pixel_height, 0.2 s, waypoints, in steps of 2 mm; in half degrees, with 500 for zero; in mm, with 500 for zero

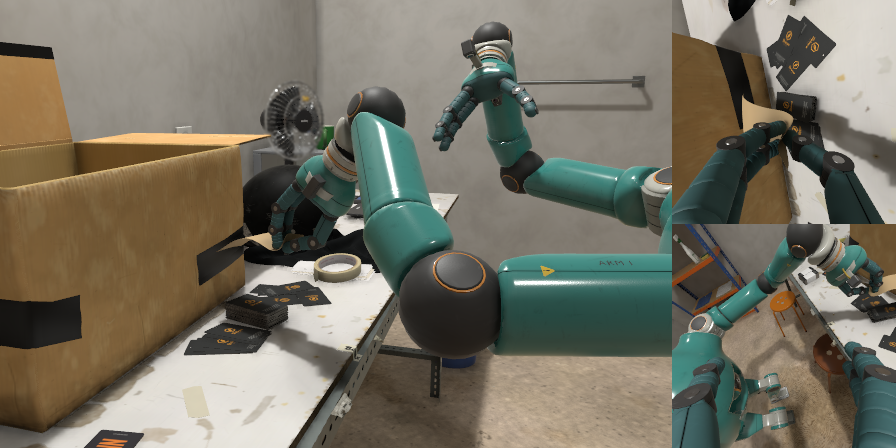R 234 45 893, -23 60 -77, -80 33 50, 126, tips 0 -75 146, 12 74 147, -12 74 147. L -72 207 792, -52 78 34, 65 63 -43, 0, tips 0 6 147, 12 -5 148, -12 -5 148. Camera 1096, 0 22 97, 100 1 0

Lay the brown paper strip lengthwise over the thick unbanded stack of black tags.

R483123526 L287273418501500502500t500494497i500505498m500505498
